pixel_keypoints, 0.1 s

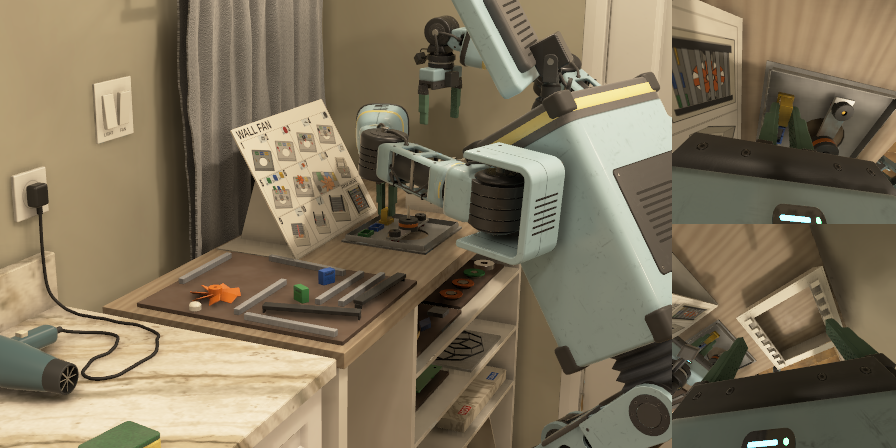R 255 -266 2637, 0 96 28, 69 -20 69, 110. L 117 -32 2472, 0 96 28, 89 13 -44, 15. Base. Camera 706, 0 -96 -28

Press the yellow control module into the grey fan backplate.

R603265500 L550404500553480502546478499
